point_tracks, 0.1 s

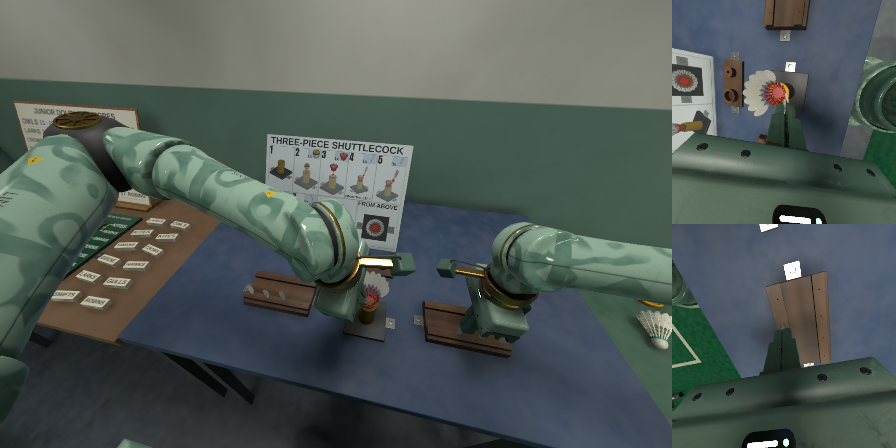R 254 196 431, -3 75 67, 20 -65 73, 0. L 42 130 404, 30 55 78, -30 83 -47, 2. Base. Camera 1354, 0 -75 -66
0: (499.1, 290.8, 0.351)
1: (468.3, 330.0, 0.424)
2: (465.9, 319.8, 0.438)
10: (339.1, 269.5, 0.310)
11: (356.5, 301.3, 0.399)
12: (359.7, 289.1, 0.409)
base: (0.000, 0.000, 0.000)

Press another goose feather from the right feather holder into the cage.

0: (501.3, 288.4, 0.347)
1: (469.7, 328.2, 0.420)
2: (467.2, 317.9, 0.435)
10: (339.2, 269.4, 0.311)
11: (356.3, 302.2, 0.399)
12: (360.0, 288.0, 0.411)
